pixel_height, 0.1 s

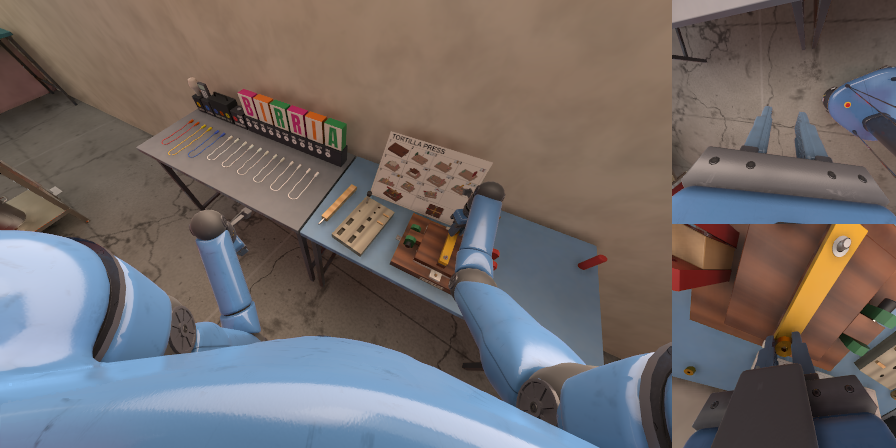R 464 747 441, 0 100 0, -99 0 -11, 23. L -323 672 337, -8 97 23, 69 22 -69, 34. Base. Camera 870, 0 84 54, 100 0 0

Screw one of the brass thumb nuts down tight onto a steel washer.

R455230125500537499515 L238246198
